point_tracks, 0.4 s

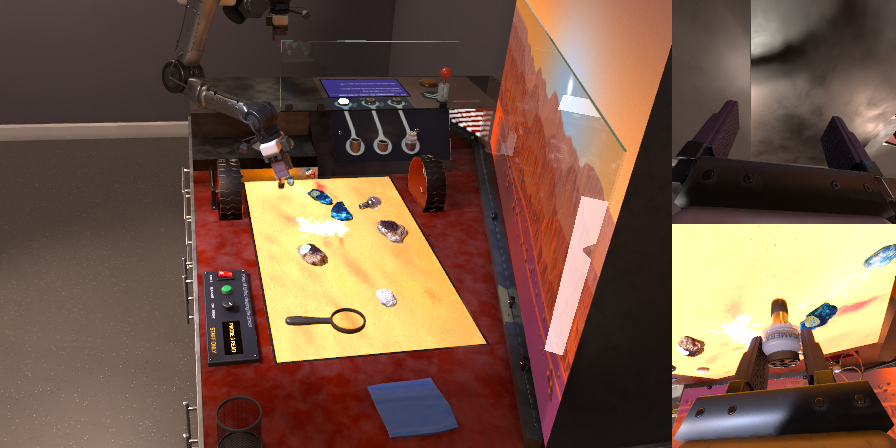R -155 -163 2011, 35 85 40, 16 -48 86, 38. L -209 -672 2472, -6 86 50, 17 51 -85, 94. Base. Camera 1757, 6 -86 -50
0: (267.5, 132.5, 1.962)
1: (281.0, 172.6, 1.986)
2: (285.4, 164.7, 2.036)
10: (278.6, 6.8, 2.412)
11: (279.6, 44.6, 2.424)
12: (276.6, 36.0, 2.520)
base: (0.000, 0.000, 0.000)

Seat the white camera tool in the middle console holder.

0: (297.8, 114.5, 1.988)
1: (311.4, 152.5, 2.031)
2: (308.1, 146.4, 2.072)
10: (278.8, 6.8, 2.411)
11: (279.8, 44.6, 2.424)
12: (276.7, 36.0, 2.520)
